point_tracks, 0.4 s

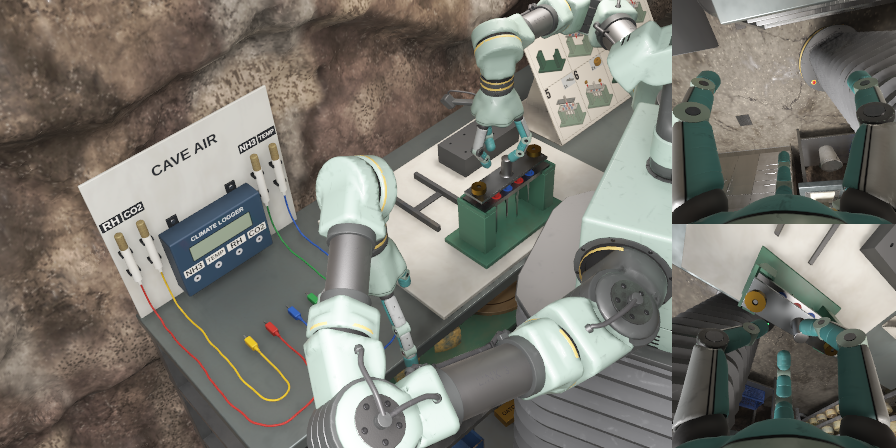R 309 -135 1476, 14 73 67, 73 -54 43, 42, tips 0 -29 146, 25 14 147, -25 14 146. L 57 132 1055, 14 73 67, 50 -64 59, 142, tips 0 82 147, 71 -41 147, -71 -41 147. Base. Camera 1159, -14 -73 -67
0: (495.9, 100.5, 1.395)
1: (485.5, 160.7, 1.463)
2: (505.9, 144.6, 1.489)
3: (0.000, -0.029, 0.146)
4: (0.025, 0.014, 0.147)
5: (-0.025, 0.014, 0.146)
10: (366.5, 258.4, 0.974)
11: (402.8, 279.1, 1.102)
12: (347.7, 363.3, 1.007)
13: (0.000, 0.082, 0.147)
14: (0.071, -0.041, 0.147)
15: (-0.071, -0.041, 0.147)
base: (0.000, 0.000, 0.000)

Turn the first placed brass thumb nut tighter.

0: (479.4, 113.3, 1.381)
1: (485.1, 175.1, 1.439)
2: (475.8, 155.5, 1.485)
3: (0.000, -0.028, 0.147)
10: (366.7, 258.4, 0.974)
11: (402.9, 279.1, 1.102)
12: (347.7, 363.4, 1.007)
